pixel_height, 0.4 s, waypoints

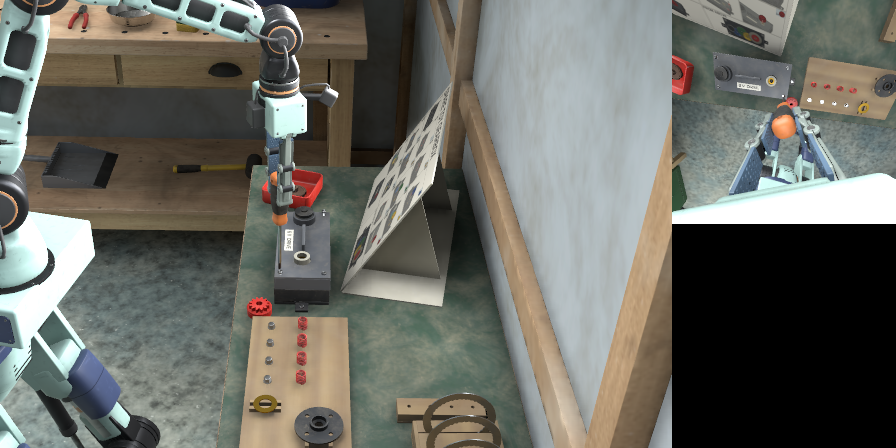R -75 800 1298, 0 100 0, 41 0 -91, 32. Base. Camera 1051, 1 56 83, 100 -3 0

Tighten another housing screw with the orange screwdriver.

R279185251500395500491 B500500500
